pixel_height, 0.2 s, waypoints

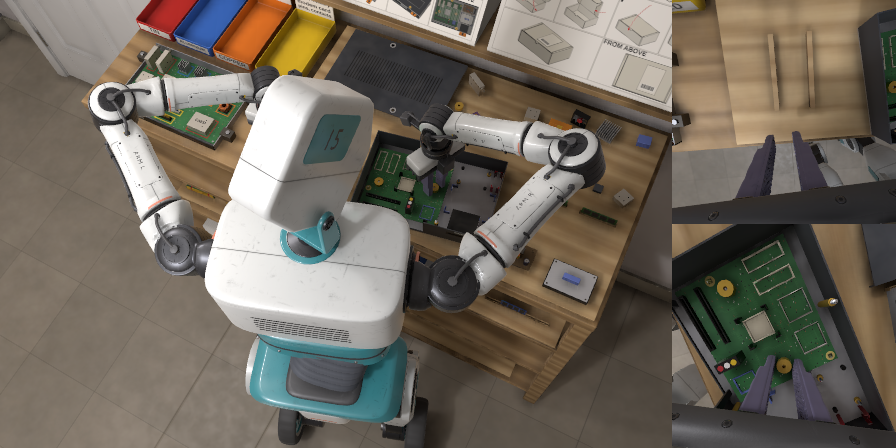R 93 1407 787, 0 100 0, 81 0 58, 27. L -249 1341 855, 0 100 -1, 91 0 -42, 26. Base. Camera 1448, -9 89 44, 100 10 0

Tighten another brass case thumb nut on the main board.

R433185041500399501500 L287153107500500501500 B500500500
